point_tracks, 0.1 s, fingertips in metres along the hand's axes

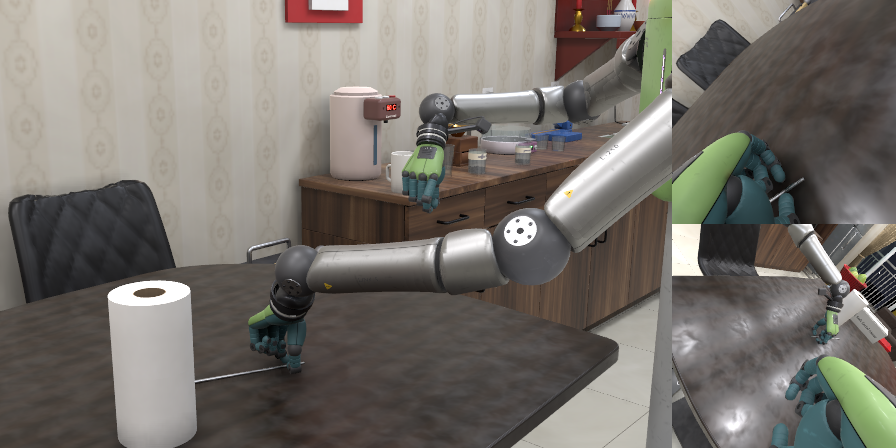R 190 -22 1630, 0 97 22, -33 21 -92, 16, tips 17 25 106, 17 69 107, 6 43 74, -10 40 66, -21 39 59. L -79 233 1297, 0 97 23, 41 21 -89, 6, tips 17 -31 107, 18 -61 108, 6 -43 74, -10 -40 66, -21 -39 59. Camera 522, 0 -97 -23
0: (431.0, 152.6, 1.603)
1: (431.5, 210.1, 1.646)
2: (427.6, 213.6, 1.614)
3 thumb: (0.017, 0.025, 0.106)
4 index: (0.017, 0.069, 0.107)
5 middle: (0.006, 0.043, 0.074)
6 ring: (-0.010, 0.040, 0.066)
7 little: (-0.021, 0.039, 0.059)
10: (284.5, 297.1, 1.269)
11: (288.7, 371.4, 1.286)
12: (283.1, 365.4, 1.309)
13 thumb: (0.017, -0.031, 0.107)
14 index: (0.018, -0.061, 0.108)
15 middle: (0.006, -0.043, 0.074)
16 ring: (-0.010, -0.040, 0.066)
17 little: (-0.021, -0.039, 0.059)

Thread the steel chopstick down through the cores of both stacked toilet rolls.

0: (430.9, 152.6, 1.603)
1: (431.4, 210.1, 1.646)
2: (427.5, 213.6, 1.613)
3 thumb: (0.017, 0.025, 0.107)
4 index: (0.017, 0.068, 0.107)
6 ring: (-0.010, 0.040, 0.065)
10: (284.6, 297.7, 1.269)
11: (288.2, 371.4, 1.288)
12: (283.6, 366.6, 1.306)
13 thumb: (0.017, -0.034, 0.107)
14 index: (0.018, -0.056, 0.108)
15 middle: (0.006, -0.044, 0.074)
